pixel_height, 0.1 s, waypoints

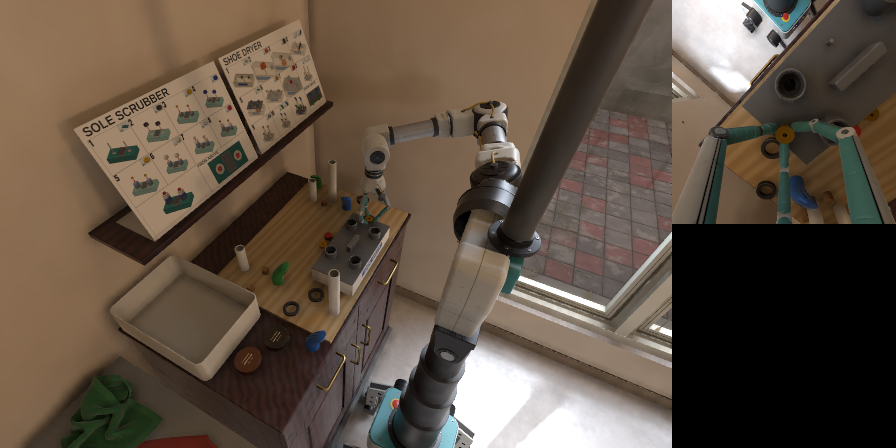R 121 927 985, 0 100 1, -97 -1 24, 23, tips 0 -17 199, 17 9 199, -14 9 199. Base. Camera 1019, 0 69 72, 100 0 0

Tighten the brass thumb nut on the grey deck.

R369218092500577501486t500513496i481489493m517490494 B500501500
